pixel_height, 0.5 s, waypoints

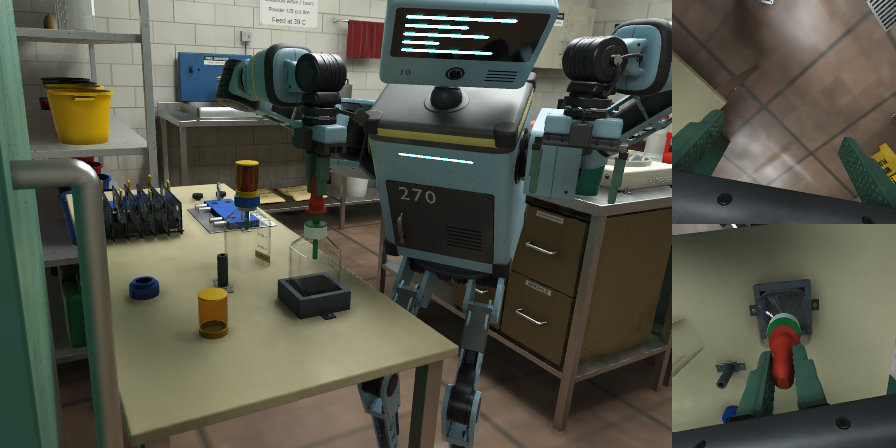R -26 233 1001, 0 100 0, 59 0 -81, 18. L 400 191 876, 0 100 0, 89 0 -45, 110. Base. Camera 472, 1 29 96, 100 -4 0

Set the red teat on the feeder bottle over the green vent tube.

R316199215500500500499 L571190281 B500500500
